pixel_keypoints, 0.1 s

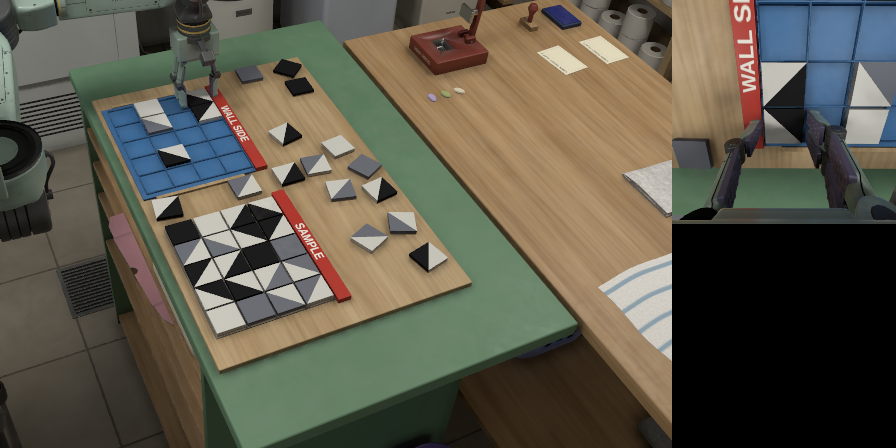R -282 -269 1717, -7 71 70, -89 27 -36, 56. Base. Camera 1081, 8 -71 -70

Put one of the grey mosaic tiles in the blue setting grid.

R359224499381292499342305498 B500500500
